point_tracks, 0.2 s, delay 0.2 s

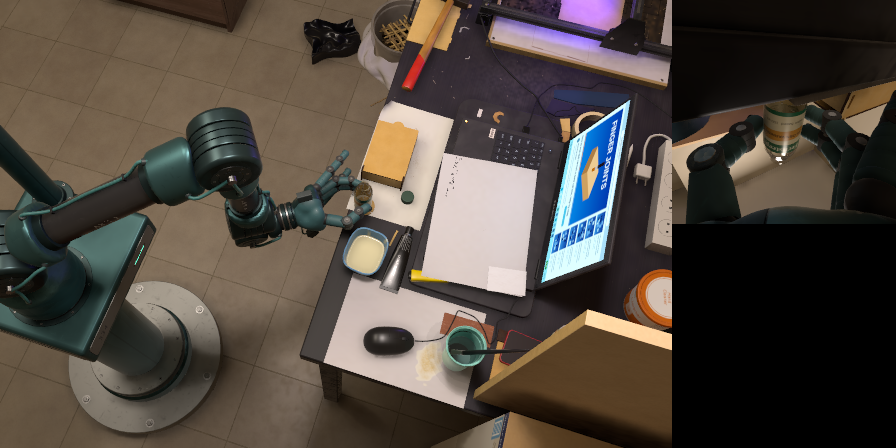R 51 -57 1377, 97 -25 4, -24 -83 50, 37, tips 0 -30 144, 35 98 133, 12 26 147, -12 25 146, -35 98 134. Camera 1296, 0 -38 -92
0: (304.9, 210.6, 1.372)
1: (362.1, 207.4, 1.362)
2: (355.3, 186.1, 1.391)
3: (0.000, -0.030, 0.144)
4: (0.035, 0.098, 0.133)
5: (0.012, 0.026, 0.147)
6: (-0.012, 0.025, 0.146)
7: (-0.035, 0.098, 0.134)

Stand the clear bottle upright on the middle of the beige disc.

0: (306.0, 211.6, 1.377)
1: (362.7, 207.5, 1.367)
2: (356.3, 187.5, 1.394)
3: (0.000, -0.027, 0.144)
5: (0.012, 0.024, 0.146)
6: (-0.012, 0.024, 0.146)
7: (-0.035, 0.098, 0.133)
